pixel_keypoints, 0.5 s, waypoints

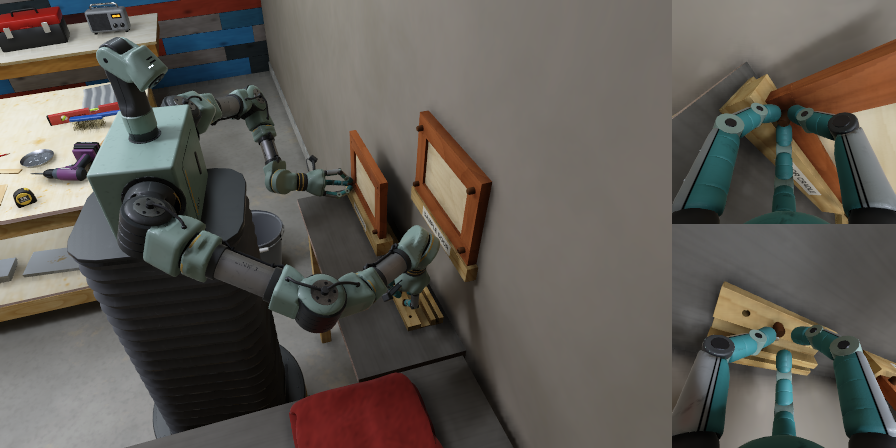R 182 187 1273, -1 58 82, -27 -79 56, 20, tips 0 -18 146, 15 8 147, -16 9 147. L 41 -136 1646, 95 1 32, 21 -79 -58, 10, tips 0 13 146, 11 -6 147, -12 -7 146. Base. Camera 1841, -5 -76 -65

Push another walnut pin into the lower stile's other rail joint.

R574571500i500500500m500500500 L477437500512431498510446502t500503500i503499500m498500500 B500500500
